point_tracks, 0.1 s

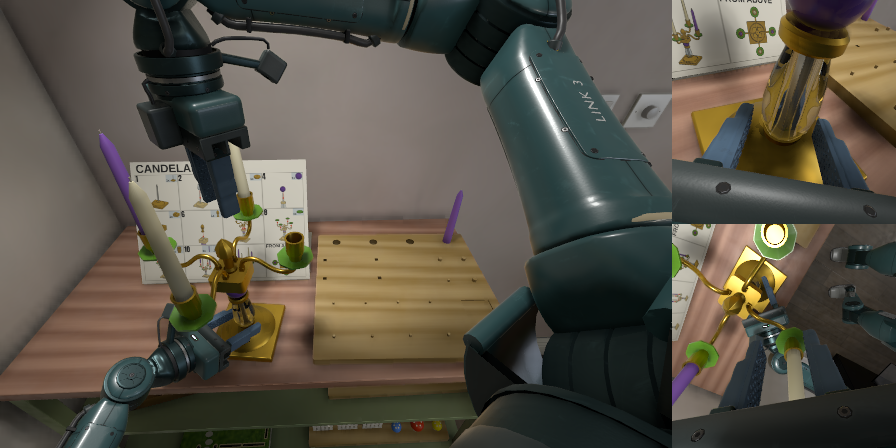R -138 -31 351, 0 79 61, 70 43 -56, 35. L -187 197 604, 58 -19 79, 79 37 -48, 54. Base. Head -35 37. Camera 566, 0 -80 -61
0: (188.0, 88.3, 0.278)
1: (207.5, 188.3, 0.366)
2: (230.0, 206.3, 0.335)
10: (185.5, 351.5, 0.508)
11: (255.2, 329.8, 0.586)
12: (231.7, 310.4, 0.622)
base: (0.000, 0.000, 0.000)
head: (-0.619, 0.651)

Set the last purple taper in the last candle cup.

0: (244.4, 86.3, 0.309)
1: (250.0, 178.9, 0.398)
2: (274.2, 194.4, 0.367)
10: (185.9, 353.1, 0.510)
11: (255.2, 331.9, 0.588)
12: (231.9, 312.6, 0.624)
